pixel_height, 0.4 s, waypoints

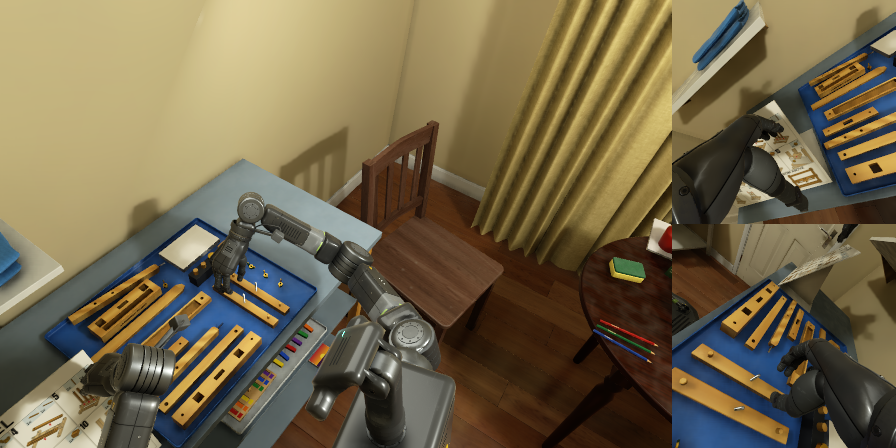R -201 1052 780, 0 100 0, -55 0 -83, 31, tips 15 24 125, 23 70 125, 7 70 125, -10 40 66, -21 39 59. L -327 882 399, 0 100 0, 91 0 -42, 96, tips 15 12 123, 21 -106 124, 4 -106 125, -13 -107 122, -28 -104 102. Base. Camera 1137, 5 72 70, 100 -7 0

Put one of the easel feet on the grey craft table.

R235296021501500499501t500500500i500500500m500500500r500500500l500500500 L127388256 B500500500
